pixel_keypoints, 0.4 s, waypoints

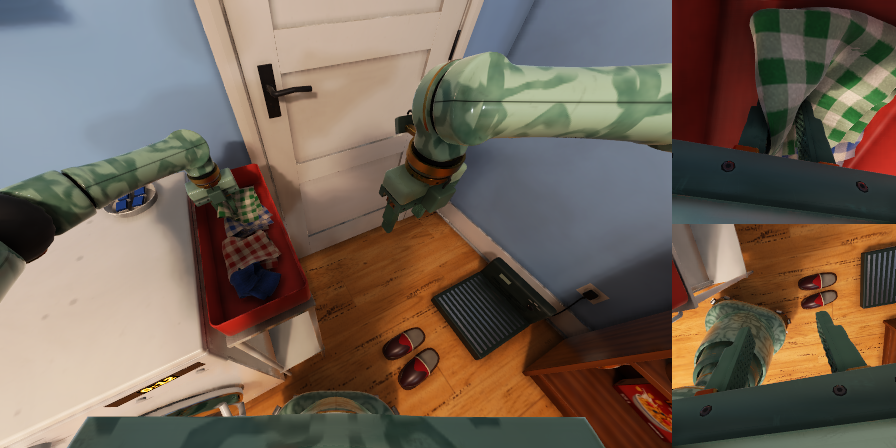R 122 -12 406, -3 54 84, 88 -39 28, 59. L -314 -39 655, 3 59 81, 85 -44 28, 24. Base. Head 0 52. Camera 1297, 0 -62 -79

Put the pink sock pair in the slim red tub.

R590415499548502499582477499 L369435493400473499377487488 B500500500 E501500
